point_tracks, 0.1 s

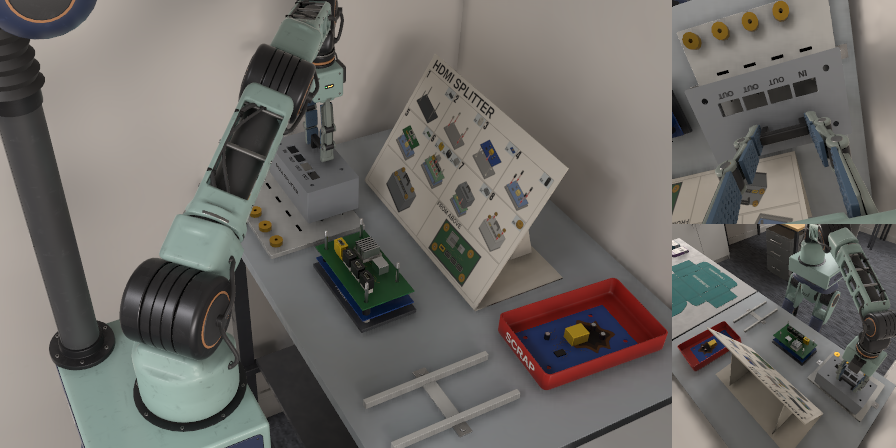R -33 -161 1732, 0 76 65, -45 -58 68, 55. Base. Camera 1970, 0 -77 -64
0: (317.2, 88.1, 1.654)
1: (326.5, 150.9, 1.706)
2: (309.8, 131.1, 1.758)
base: (0.000, 0.000, 0.000)

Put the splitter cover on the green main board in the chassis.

0: (319.3, 67.3, 1.615)
1: (327.5, 130.9, 1.671)
2: (312.6, 113.6, 1.716)
